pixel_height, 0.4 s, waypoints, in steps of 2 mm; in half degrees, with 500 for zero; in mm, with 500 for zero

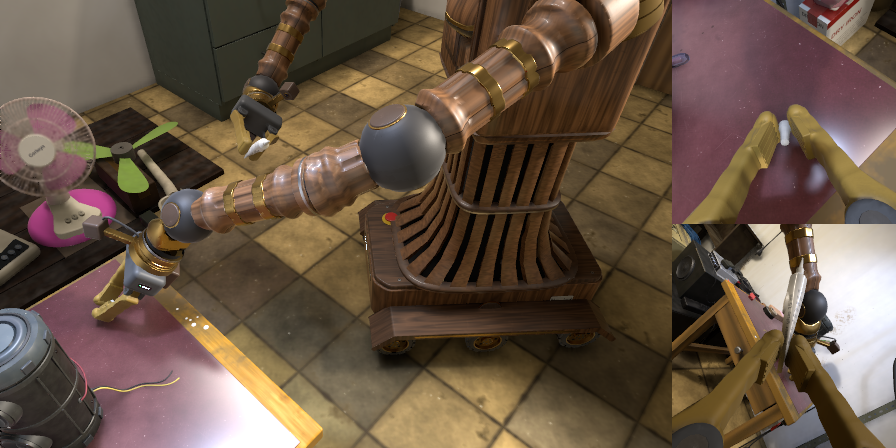R -144 480 693, 3 -6 -100, -80 -60 1, 4. L -340 587 445, -70 70 -18, -25 0 97, 9. Camera 1054, 0 69 73, 100 0 0

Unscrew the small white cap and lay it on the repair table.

R250147287500500500496 L105305233500500500515
